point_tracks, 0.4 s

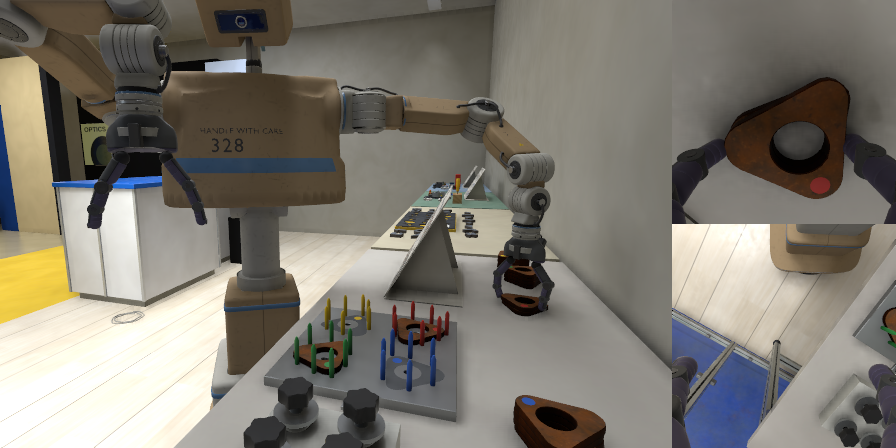R -279 -10 570, 0 99 17, 98 -4 21, 126, tips 0 -74 146, 0 74 147. L 440 177 910, 0 98 17, 61 14 -78, 85, tips 0 52 146, 0 -50 147. Base. Camera 352, 0 -99 -17
0: (141.4, 134.5, 0.549)
1: (94.4, 218.3, 0.555)
2: (199.8, 215.0, 0.585)
3: (0.000, -0.074, 0.146)
4: (0.000, 0.074, 0.147)
10: (523.3, 248.1, 0.889)
11: (541.7, 303.6, 0.869)
12: (498.3, 290.8, 0.952)
13: (0.000, 0.052, 0.146)
14: (0.000, -0.050, 0.147)
base: (0.000, 0.000, 0.000)

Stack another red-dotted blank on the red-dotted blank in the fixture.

0: (141.5, 134.4, 0.549)
1: (94.6, 218.3, 0.555)
2: (199.9, 214.9, 0.585)
10: (524.6, 239.1, 0.855)
11: (541.3, 295.0, 0.846)
12: (499.9, 285.5, 0.907)
13: (0.000, 0.030, 0.145)
14: (0.000, -0.021, 0.144)
